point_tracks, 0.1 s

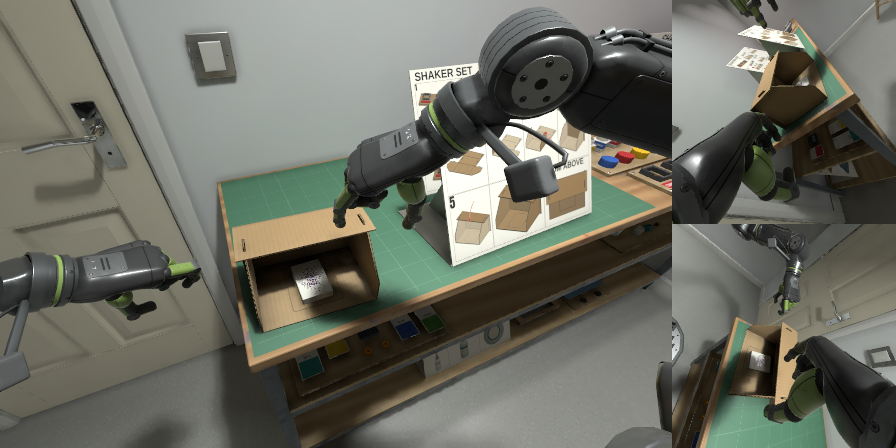R 51 -4 385, 1 57 82, -100 -2 3, 50, tips 15 2 124, 15 91 126, 6 43 74, -10 40 66, -21 39 59. L -257 114 458, 7 52 85, -81 53 -25, 28, tips 16 -17 106, 16 -76 107, 6 -44 74, -10 -40 66, -21 -39 59. Base. Head -16 41. Camera 441, 0 -75 -66
0: (385.1, 148.7, 0.287)
1: (399.9, 220.2, 0.384)
2: (346.7, 219.2, 0.386)
3: (0.015, 0.002, 0.124)
4: (0.015, 0.091, 0.126)
5: (0.006, 0.043, 0.074)
6: (-0.010, 0.040, 0.066)
7: (-0.021, 0.039, 0.059)
10: (118.1, 265.5, 0.356)
11: (157.5, 304.4, 0.452)
12: (186.3, 286.7, 0.464)
13: (0.016, -0.017, 0.106)
14: (0.016, -0.076, 0.107)
15: (0.006, -0.044, 0.074)
16: (-0.010, -0.040, 0.066)
17: (-0.021, -0.039, 0.059)
base: (0.000, 0.000, 0.000)
head: (-0.282, 0.714)

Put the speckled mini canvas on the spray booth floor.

done
